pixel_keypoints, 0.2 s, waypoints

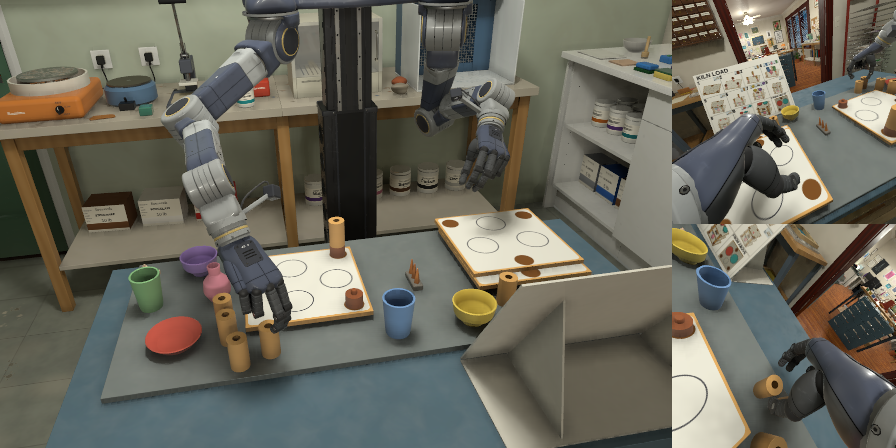R -115 151 877, 3 87 49, 64 36 -68, 50, tips 15 14 124, 24 79 126, 6 79 125, -10 40 66, -21 39 60. L 297 -95 1169, -40 90 20, -11 -26 96, 49, tips 15 -15 124, 23 -79 125, 7 -79 125, -10 -40 66, -22 -39 59. Base. Camera 649, -3 -88 -48

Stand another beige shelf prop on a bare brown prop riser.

R424543500419617502444648498t500499500i500500500m500500500r500500500l501500499 L649370482615438480628447474t500500500i500500500m500500500r500500500l500501499 B500500500
